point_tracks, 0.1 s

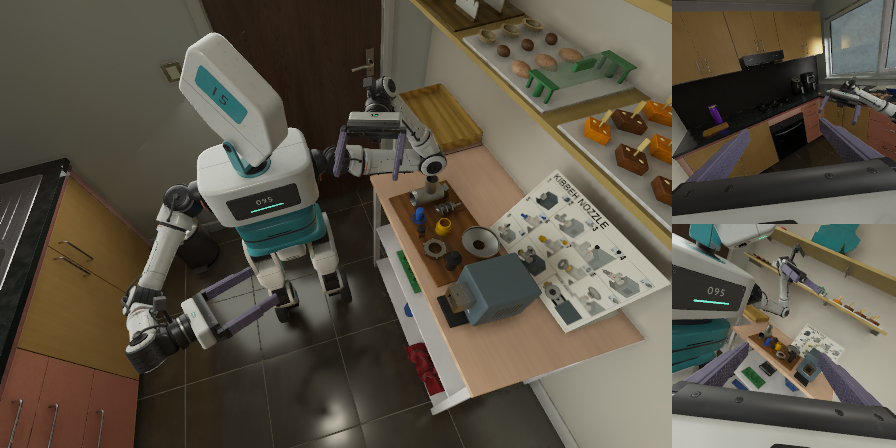R -183 148 764, 78 -44 45, 61 34 -72, 128. L 69 -122 750, -20 90 -39, -96 -10 26, 128. Base. Camera 1075, -10 -57 -82
0: (210.9, 313.1, 0.710)
1: (246.2, 271.1, 0.817)
2: (273.1, 300.6, 0.710)
10: (372.4, 131.0, 0.797)
11: (334.3, 169.3, 0.770)
12: (396.3, 172.9, 0.731)
base: (0.000, 0.000, 0.000)

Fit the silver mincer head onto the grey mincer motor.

0: (211.0, 313.3, 0.710)
1: (246.3, 271.3, 0.817)
2: (273.2, 300.8, 0.710)
10: (372.6, 131.2, 0.797)
11: (334.4, 169.5, 0.770)
12: (396.4, 173.2, 0.731)
base: (-0.055, 0.000, 0.000)
